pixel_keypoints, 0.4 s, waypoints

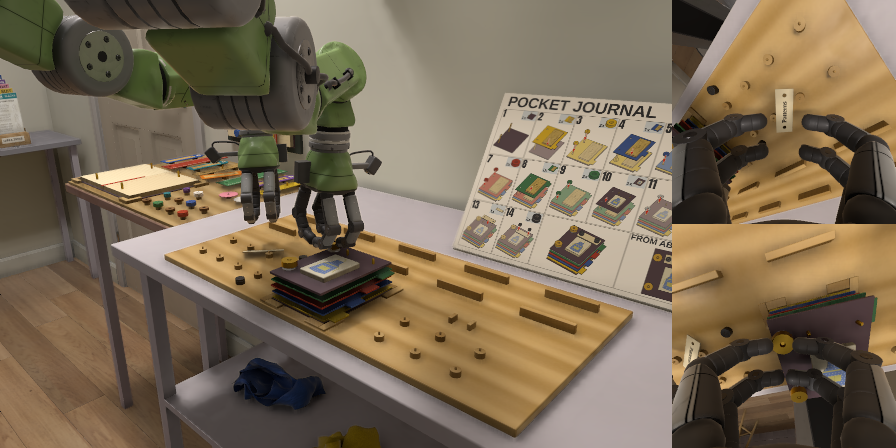R -18 34 859, -5 96 29, 52 27 -81, 18, tips 19 -18 131, 18 16 131, -18 9 128, -18 -8 128. L -126 -2 981, 6 99 13, -3 -13 99, 33, tips 19 25 131, 18 -25 131, -18 -24 131, -18 24 130. Base. Camera 1183, -2 -94 -33

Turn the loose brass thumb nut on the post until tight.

R490417509489524512484532524t500504499i500493497m500500500r500500500 L422394500t500500500i500500500m500500500r500500500 B500500500
